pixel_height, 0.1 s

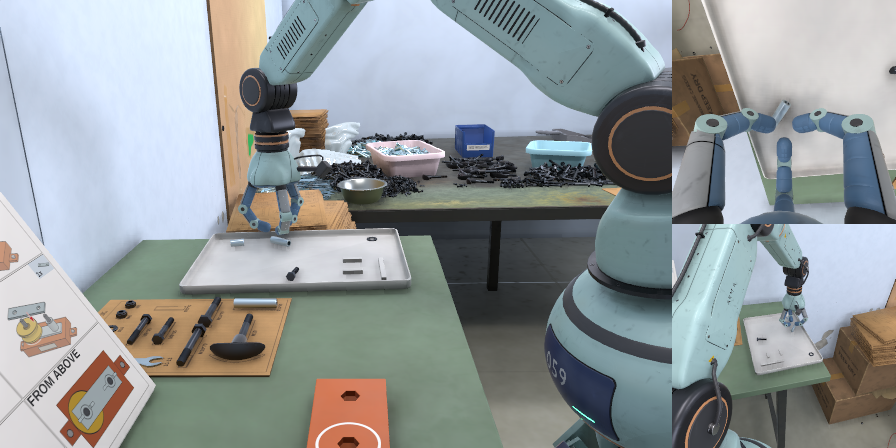R -117 318 971, 0 100 -1, -61 -1 -79, 22, tips 0 -19 133, 17 9 133, -16 10 133. Base. Camera 351, -1 30 95, 100 3 0

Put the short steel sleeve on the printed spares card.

R276230033501500500499t500500500i500501500m500500500 B500500500
